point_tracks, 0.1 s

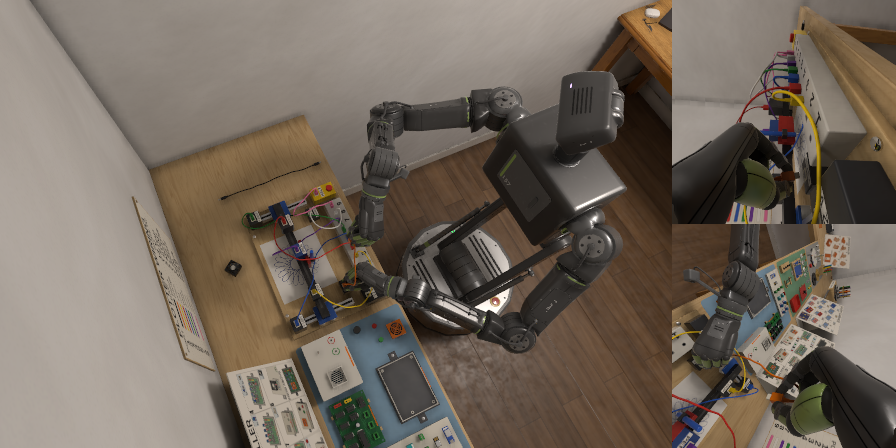R 42 36 1184, -61 43 66, 41 89 -21, 0, tips 15 37 123, 17 59 125, 7 45 63, -10 43 56, -22 42 51. L 32 180 1400, -76 43 49, 47 88 -5, 0, tips 8 -36 124, 17 -57 126, 6 -45 63, -10 -43 56, -22 -42 51. Base. Camera 1424, 3 -38 -92
0: (383.3, 216.4, 1.105)
1: (349.7, 233.7, 1.186)
2: (352.9, 240.8, 1.182)
3: (0.015, 0.037, 0.123)
4: (0.017, 0.059, 0.125)
5: (0.007, 0.045, 0.063)
6: (-0.010, 0.043, 0.056)
7: (-0.022, 0.042, 0.051)
10: (377.7, 267.5, 1.342)
11: (347.2, 285.8, 1.400)
12: (344.1, 279.9, 1.401)
13: (0.008, -0.036, 0.124)
14: (0.017, -0.057, 0.126)
15: (0.006, -0.045, 0.063)
16: (-0.010, -0.043, 0.056)
17: (-0.022, -0.042, 0.051)
base: (0.000, 0.000, 0.000)

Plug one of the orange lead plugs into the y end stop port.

0: (383.2, 216.4, 1.105)
1: (349.6, 233.7, 1.187)
2: (352.9, 240.8, 1.182)
3: (0.016, 0.046, 0.120)
4: (0.018, 0.049, 0.121)
5: (0.006, 0.045, 0.063)
7: (-0.021, 0.042, 0.051)
10: (377.6, 267.3, 1.341)
11: (347.1, 285.6, 1.399)
12: (343.9, 279.7, 1.400)
13: (0.015, -0.047, 0.122)
14: (0.018, -0.046, 0.122)
15: (0.006, -0.044, 0.063)
17: (-0.022, -0.041, 0.051)
base: (0.000, 0.000, -0.001)
